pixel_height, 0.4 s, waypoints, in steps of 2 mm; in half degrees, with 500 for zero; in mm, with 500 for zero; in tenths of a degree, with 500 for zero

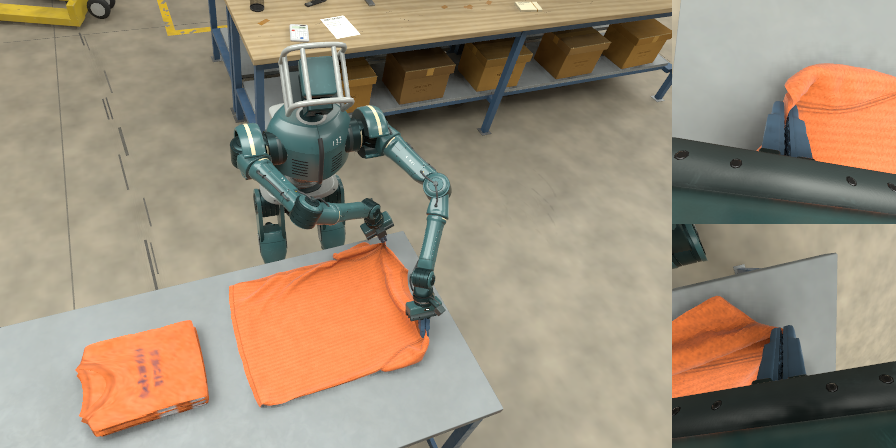R 317 1540 1243, 38 92 12, 84 -40 37, 2. L 436 1552 859, 16 88 -45, -96 4 -27, 3. Base. Camera 2407, 7 76 64, 100 -9 0

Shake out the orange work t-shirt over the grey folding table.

R385240423500501500499 L426333421501500500498 B500500500
